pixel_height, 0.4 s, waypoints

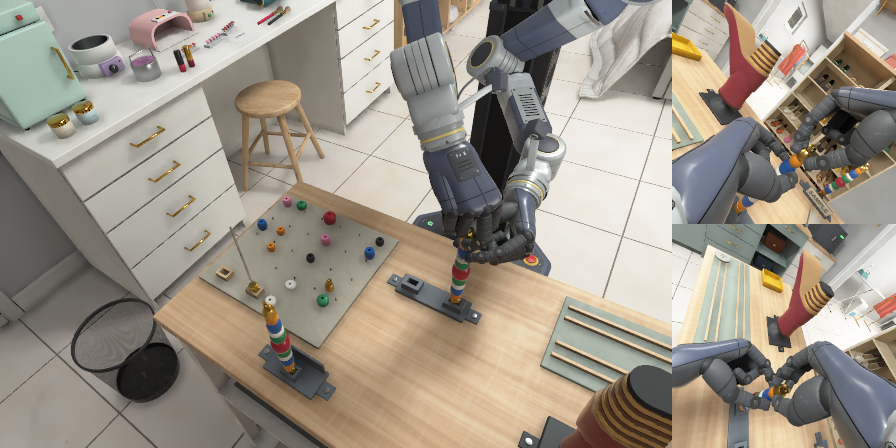R 146 460 420, 0 100 0, 41 0 -91, 8, tips 15 35 124, 25 57 126, 6 59 125, -10 40 58, -21 40 53. L 151 497 421, -93 18 -32, -32 0 95, 5, tips 16 -33 124, 16 -62 125, 7 -45 63, -10 -43 56, -22 -41 51. Base. Camera 652, -7 71 70, 100 9 0

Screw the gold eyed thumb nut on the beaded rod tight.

R468232193500590501492t502512496i498493497m500494498r500502498l500501498 L467248155500500500495t500486495i502513496m500500500r500501500l501501500 B500500500
